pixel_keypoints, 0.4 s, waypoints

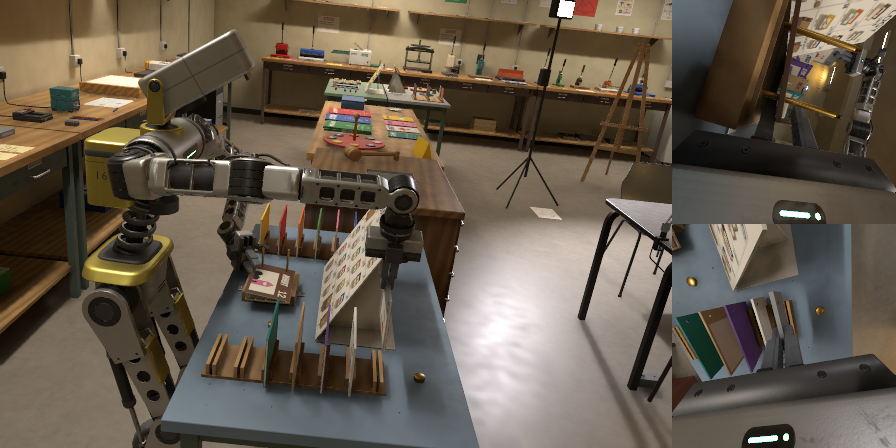R 108 123 1210, -9 86 50, 99 10 0, 5. L -218 123 1570, 48 46 -75, 20 -88 -42, 22. Base. Camera 742, 10 -93 -35

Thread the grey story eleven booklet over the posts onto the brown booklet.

R545489511526561507535563506 L399536490414562489413577487 B500500500
